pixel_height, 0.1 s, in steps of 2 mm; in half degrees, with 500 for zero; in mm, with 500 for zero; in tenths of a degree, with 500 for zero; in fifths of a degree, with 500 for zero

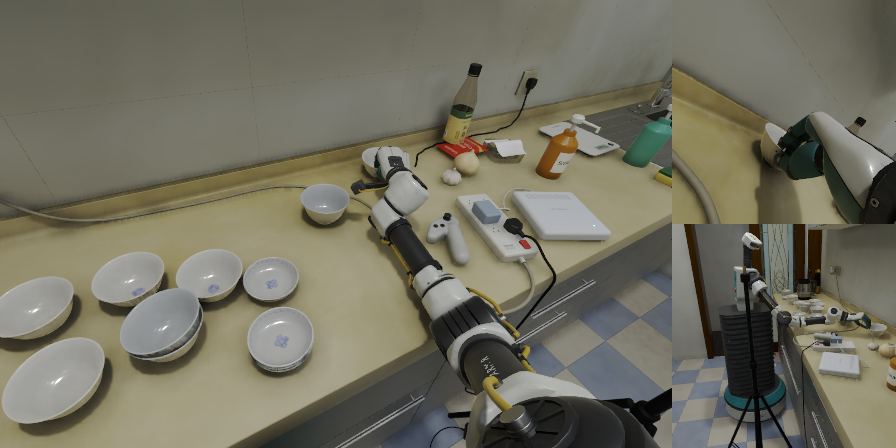R 143 472 765, -4 75 67, -5 -67 74, 0, tips 17 41 123, 22 55 126, 4 52 124, -13 53 122, -28 51 110. Base. Head -38 37. Camera 1383, 4 66 75, 100 -5 0

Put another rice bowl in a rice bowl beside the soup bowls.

R379169457t503534480i498477489m500491495r501495498l500498500 B500500500
